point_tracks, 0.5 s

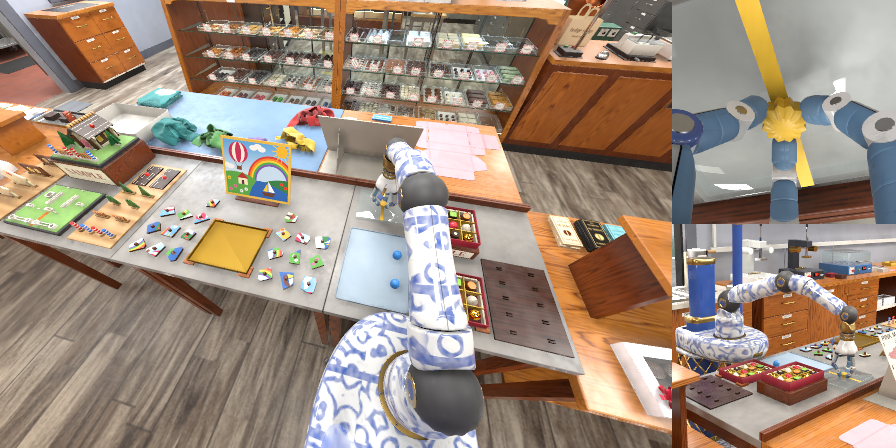R 197 -88 925, 1 61 80, -55 -66 51, 23, tips 0 -20 147, 17 10 146, -15 9 147. Base. Camera 713, 0 -61 -80
0: (388.0, 179.6, 0.829)
1: (386.2, 204.9, 0.914)
2: (379.3, 198.6, 0.936)
3: (0.000, -0.020, 0.147)
4: (0.017, 0.010, 0.146)
5: (-0.015, 0.009, 0.147)
base: (0.000, 0.000, 0.000)

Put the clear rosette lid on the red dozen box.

0: (395.8, 162.2, 0.746)
1: (391.6, 190.5, 0.835)
2: (386.6, 186.2, 0.849)
3: (0.000, -0.009, 0.142)
4: (0.005, 0.002, 0.140)
5: (-0.002, 0.001, 0.139)
